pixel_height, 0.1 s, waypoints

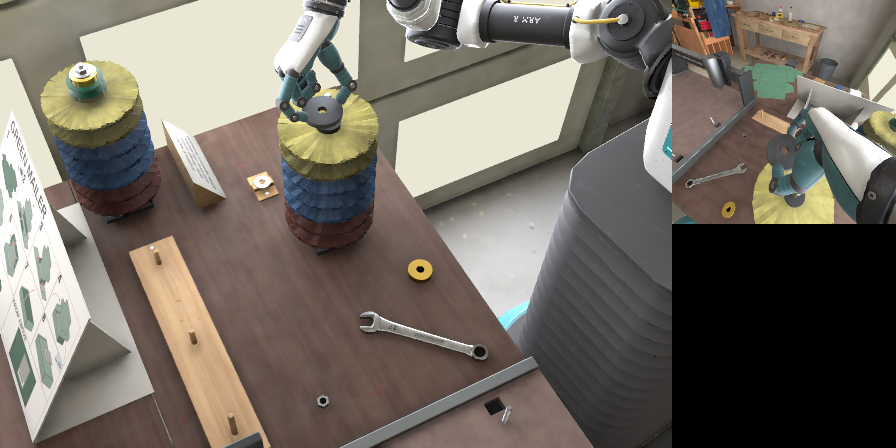R -19 884 844, 29 87 -40, -81 0 -58, 32, tips 16 15 109, 16 79 108, 6 45 63, -10 43 56, -22 42 51. Base. Camera 1242, 0 81 59, 100 0 0

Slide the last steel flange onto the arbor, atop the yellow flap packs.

R325097368499488500485t501519495i503482494m500500500r500500500l501500500 B500499500
